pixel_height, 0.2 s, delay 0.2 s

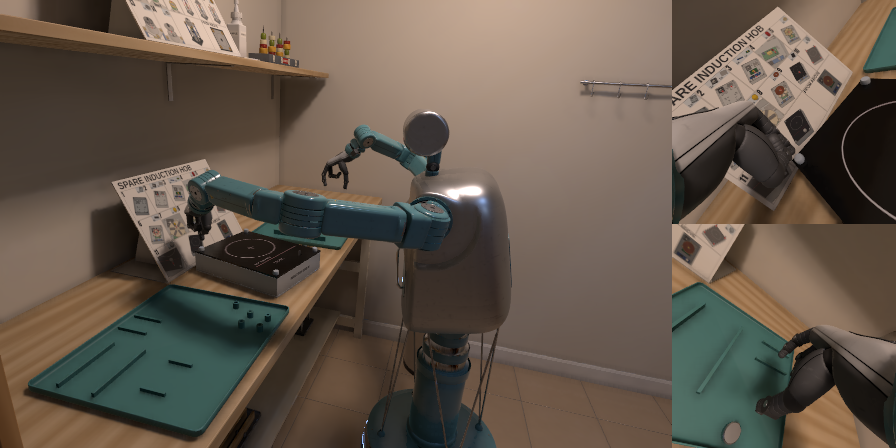R 16 357 1547, 0 100 0, -89 0 46, 44, tips 18 1 124, 24 84 125, 5 34 76. L -360 421 1062, 1 98 17, 70 12 -71, 0, tips 21 -44 80, 17 -46 124, 6 -44 75. Base. Camera 529, 2 32 95, 100 -6 0

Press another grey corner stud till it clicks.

R334183173500500500499t500500500m500500500 L200238100500500500500t500500500i499499501m500500501 B500500500
